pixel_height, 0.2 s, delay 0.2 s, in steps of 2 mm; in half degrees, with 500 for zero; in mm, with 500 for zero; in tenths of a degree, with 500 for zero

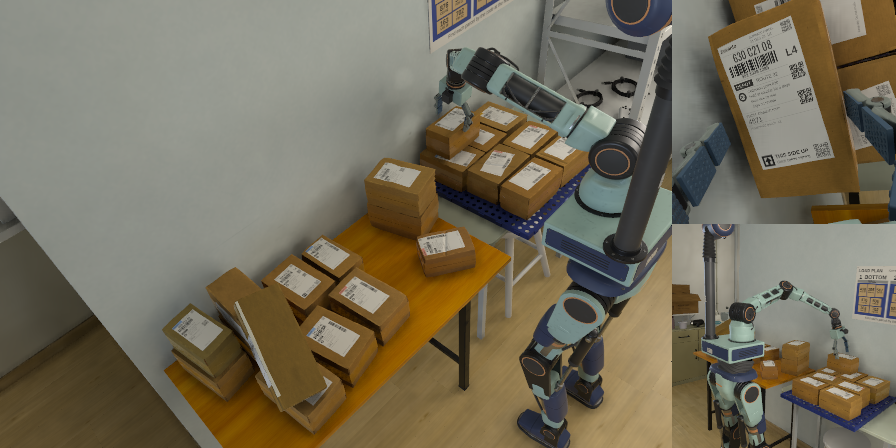R 243 1086 1611, -2 96 29, 66 23 -72, 112. Base. Camera 2027, -11 68 72, 99 16 0

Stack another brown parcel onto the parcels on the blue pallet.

R449117471501500501500 B500500500
